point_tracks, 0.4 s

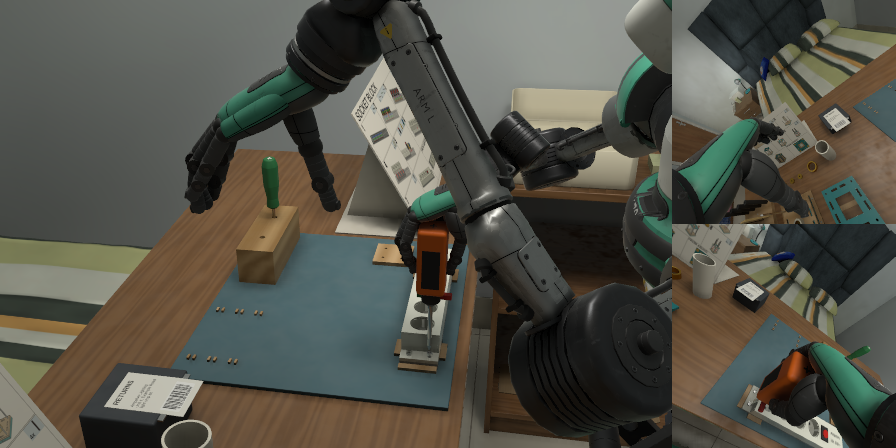R 139 59 1164, -2 91 41, -98 -11 18, 36, tips 15 20 124, 24 71 125, 6 71 125, -10 42 56, -22 42 51. L -63 -27 747, 3 89 46, 98 7 -19, 96, tips 15 12 123, 21 -106 124, 4 -106 125, -13 -107 122, -28 -104 102. Base. Camera 775, -3 -89 -45
0: (436.5, 186.8, 1.114)
1: (449.4, 265.4, 1.159)
2: (411.3, 261.0, 1.169)
3: (0.015, 0.020, 0.124)
4: (0.024, 0.071, 0.125)
5: (0.006, 0.071, 0.125)
6: (-0.010, 0.042, 0.056)
7: (-0.022, 0.042, 0.051)
10: (258.4, 69.5, 0.692)
11: (328.1, 198.3, 0.736)
12: (209.0, 190.7, 0.758)
13: (0.015, 0.012, 0.123)
14: (0.021, -0.106, 0.124)
15: (0.004, -0.106, 0.125)
16: (-0.013, -0.107, 0.122)
17: (-0.028, -0.104, 0.102)
base: (0.000, 0.000, 0.000)

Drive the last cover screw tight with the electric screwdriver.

0: (434.6, 184.4, 1.119)
1: (443.8, 263.1, 1.161)
2: (415.6, 260.3, 1.168)
3: (0.019, 0.057, 0.111)
4: (0.022, 0.053, 0.120)
5: (0.005, 0.052, 0.118)
10: (258.8, 69.1, 0.692)
11: (328.5, 197.9, 0.736)
12: (209.4, 190.3, 0.758)
